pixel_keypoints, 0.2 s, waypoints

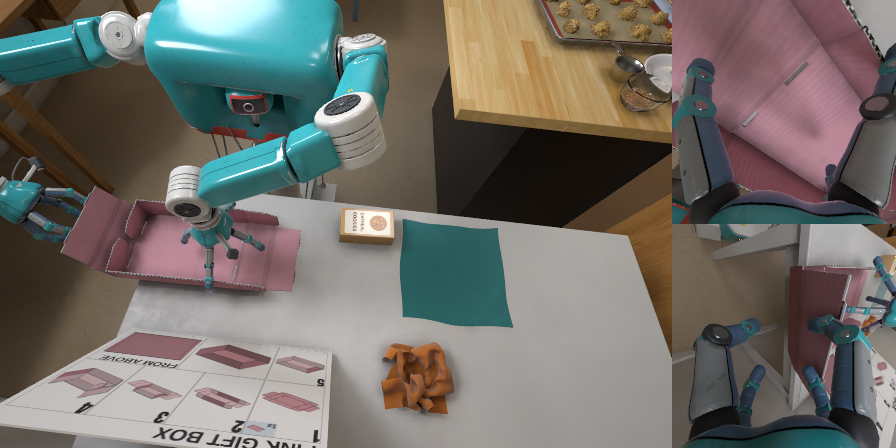R -562 -4 697, 61 43 66, 49 45 -75, 70, tips 0 -42 123, 42 0 124, 0 42 123, -42 0 123. L -255 48 734, -4 47 88, -8 88 -48, 126, tips 0 102 103, 86 0 115, 0 -101 104, -87 0 114. Base. Camera 1488, 5 -46 -88

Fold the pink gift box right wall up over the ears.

R174450485245479491243508495t500500500i500500500m500499499r500500501 L372493506380576504395490505t500499501i500500500m500504504r499500500
